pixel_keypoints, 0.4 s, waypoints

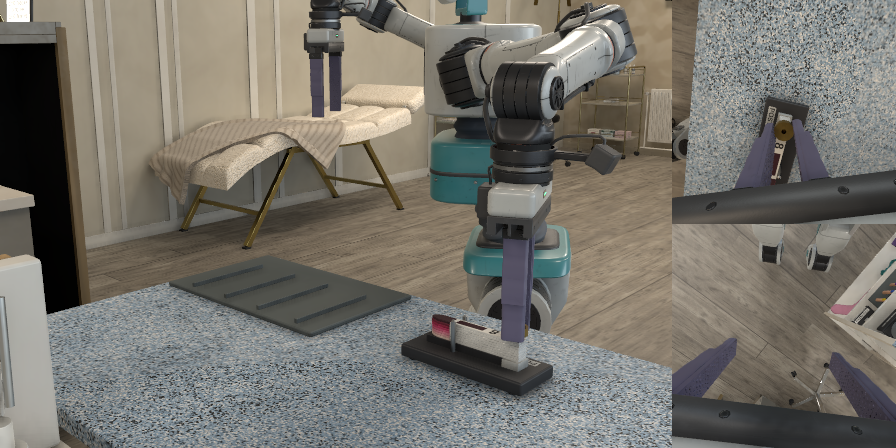R -19 -248 1680, 1 97 23, -26 23 -94, 128. L 202 113 878, 1 97 24, -39 23 -89, 25. Camera 387, -1 -97 -23

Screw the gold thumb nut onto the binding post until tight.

R489241500 L681493501661651517693646483
